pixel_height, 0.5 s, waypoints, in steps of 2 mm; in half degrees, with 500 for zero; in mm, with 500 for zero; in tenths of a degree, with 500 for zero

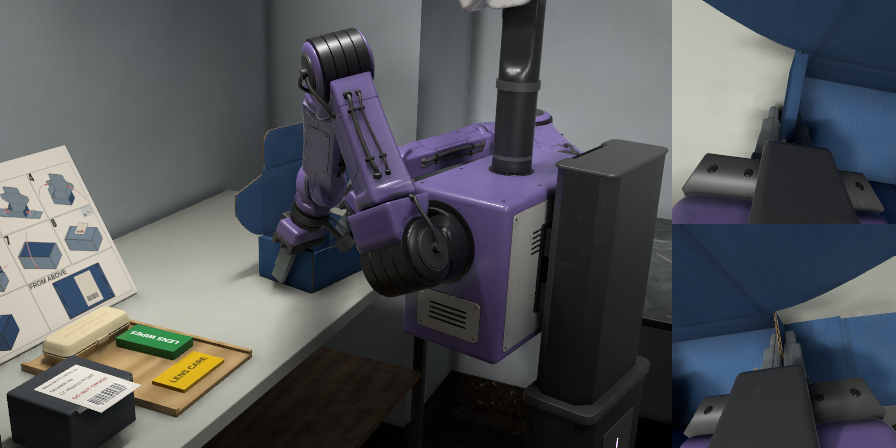R 18 594 1671, -47 80 36, 61 0 79, 6. L -93 610 1488, -34 91 22, 63 5 78, 16. Base. Camera 1475, 0 33 95, 100 -1 0

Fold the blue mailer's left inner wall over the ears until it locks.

R340232439499501499494 L284270433508501500497 B500500500
